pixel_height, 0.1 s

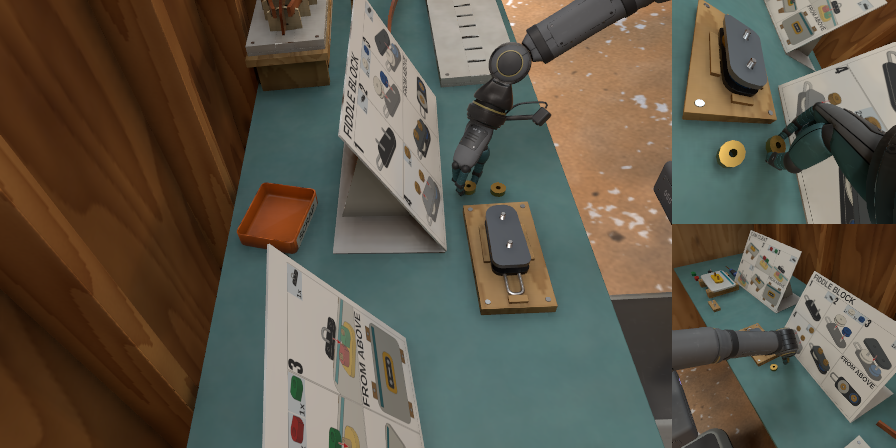R 152 699 664, 0 100 0, -72 0 -69, 13, tips 13 22 104, 13 55 105, 6 38 52. Base. Camera 724, -9 76 65, 99 12 0

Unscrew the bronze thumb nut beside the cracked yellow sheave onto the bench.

R466187019500500500501t500499500i500501500m500500500
